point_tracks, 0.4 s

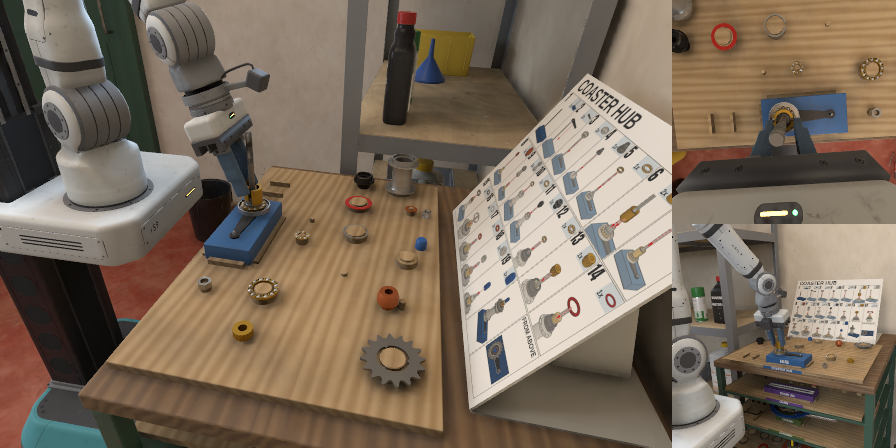R -144 -65 653, 28 84 46, -19 52 -84, 27. Camera 1241, 4 -85 -52
0: (212.9, 109.1, 0.598)
1: (249.7, 176.1, 0.673)
2: (238.7, 188.9, 0.634)

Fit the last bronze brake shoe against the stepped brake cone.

0: (213.1, 113.4, 0.602)
1: (249.3, 180.1, 0.675)
2: (239.3, 191.8, 0.639)
